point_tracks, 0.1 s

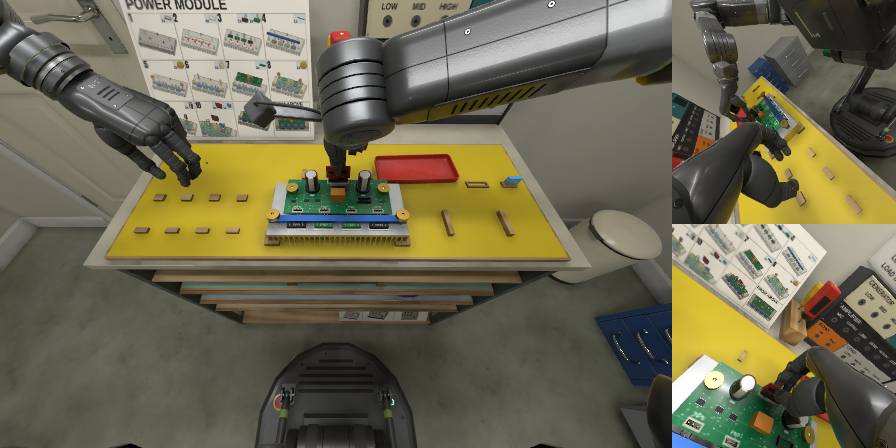R 3 -110 432, -1 50 86, 2 -86 50, 0, tips 15 42 124, 23 53 125, 6 54 125, -10 42 56, -22 42 51. L -267 -81 365, 0 54 84, -98 -15 10, 34, tips 15 -22 124, 24 -71 125, 7 -71 125, -10 -40 66, -21 -39 60. Base. Head 0 45. Camera 410, 0 -54 -84
0: (338.3, 106.7, 0.329)
1: (336.7, 169.7, 0.427)
2: (336.9, 162.1, 0.437)
3: (0.015, 0.042, 0.124)
4: (0.023, 0.053, 0.125)
5: (0.006, 0.054, 0.125)
6: (-0.010, 0.042, 0.056)
7: (-0.022, 0.042, 0.051)
10: (108.1, 99.2, 0.263)
11: (156.1, 171.1, 0.367)
12: (186.5, 175.3, 0.362)
13: (0.015, -0.022, 0.124)
14: (0.024, -0.071, 0.125)
15: (0.007, -0.071, 0.125)
16: (-0.010, -0.040, 0.066)
17: (-0.021, -0.039, 0.060)
base: (0.000, 0.000, 0.000)
head: (0.000, 0.785)

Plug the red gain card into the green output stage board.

0: (338.3, 108.7, 0.331)
1: (336.7, 170.9, 0.430)
2: (336.9, 163.3, 0.440)
3: (0.017, 0.062, 0.116)
4: (0.021, 0.042, 0.121)
5: (0.005, 0.044, 0.120)
6: (-0.011, 0.043, 0.056)
7: (-0.021, 0.041, 0.052)
10: (108.4, 99.2, 0.263)
11: (156.1, 171.1, 0.367)
12: (186.8, 175.3, 0.362)
14: (0.024, -0.072, 0.125)
15: (0.007, -0.072, 0.125)
17: (-0.022, -0.039, 0.060)
